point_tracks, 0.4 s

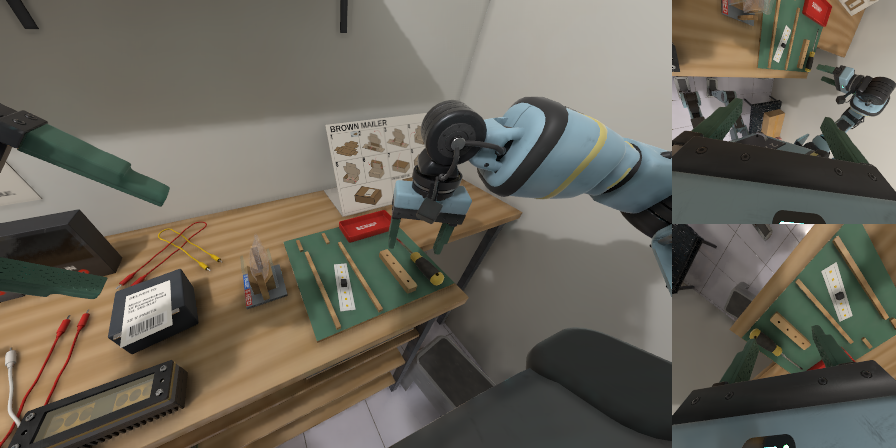R 152 38 433, -1 78 63, -98 -12 13, 75. L -191 15 194, 63 41 66, 68 -70 -23, 110. Base. Head -21 39. Camera 472, 0 -77 -63
0: (431.0, 188.6, 0.358)
1: (439.4, 246.0, 0.427)
2: (388.8, 239.7, 0.440)
10: (-187.0, 156.9, 0.115)
11: (151.4, 184.7, 0.179)
12: (82.2, 287.8, 0.208)
base: (0.000, 0.000, 0.000)
head: (-0.368, 0.684)

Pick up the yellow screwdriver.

0: (449.0, 180.3, 0.392)
1: (450.1, 228.1, 0.477)
2: (410.3, 236.3, 0.457)
10: (-185.4, 157.5, 0.115)
11: (151.7, 185.2, 0.179)
12: (82.4, 288.0, 0.208)
